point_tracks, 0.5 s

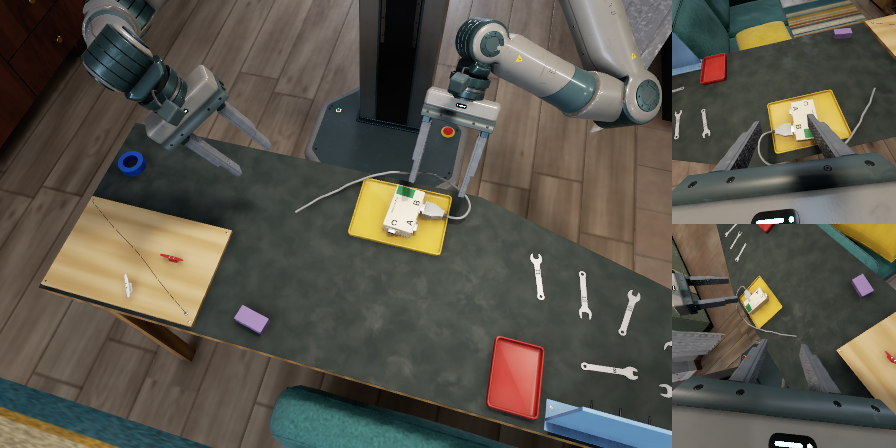R -151 -119 844, 55 40 74, -76 61 23, 60. L 195 -79 927, -20 89 42, -93 -30 20, 85. Camera 900, -4 -46 -89
0: (195.4, 115.5, 0.756)
1: (264.4, 139.3, 0.835)
2: (231.5, 168.8, 0.853)
10: (456.1, 120.2, 0.876)
11: (410.5, 173.7, 0.937)
12: (464.2, 189.5, 0.916)

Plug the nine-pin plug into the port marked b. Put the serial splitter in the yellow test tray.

0: (195.5, 115.4, 0.755)
1: (264.5, 139.2, 0.835)
2: (231.6, 168.7, 0.853)
10: (482.7, 119.9, 0.823)
11: (433.2, 175.3, 0.891)
12: (490.3, 191.9, 0.870)
